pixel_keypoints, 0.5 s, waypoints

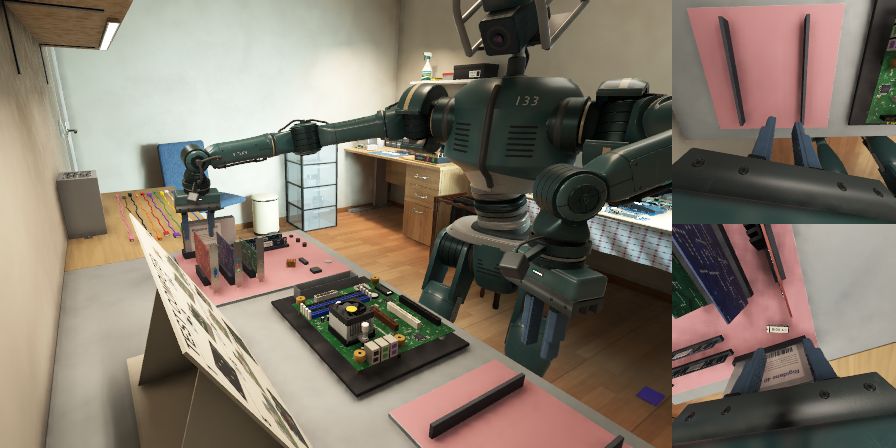R -374 25 1059, -10 91 41, -90 10 -43, 52. L 277 160 527, 0 95 31, -29 -29 91, 24. Base. Camera 443, 1 -95 -31

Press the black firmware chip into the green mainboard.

R363472511378530511351534511 L716553500
